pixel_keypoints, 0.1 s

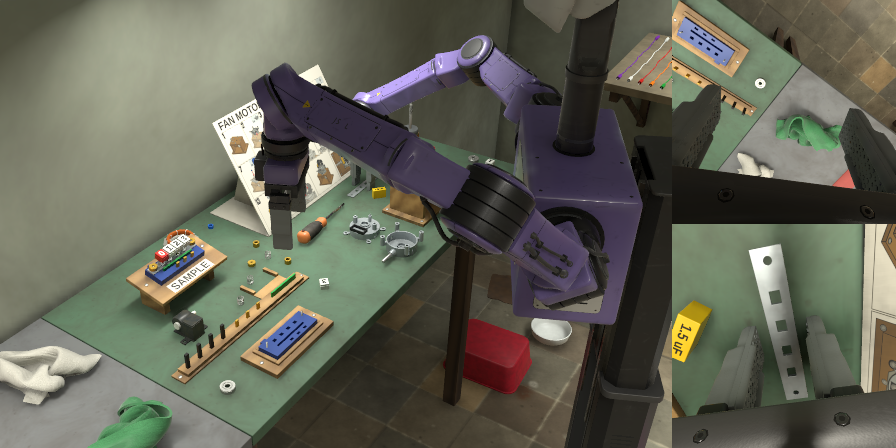R 73 -110 2122, 1 83 55, -83 -30 47, 36. L -71 -3 1229, 1 83 55, -15 55 -82, 94. Base. Camera 1916, -1 -83 -55

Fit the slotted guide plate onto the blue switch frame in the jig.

R527377500529438504524435496 L450393500 B500500500
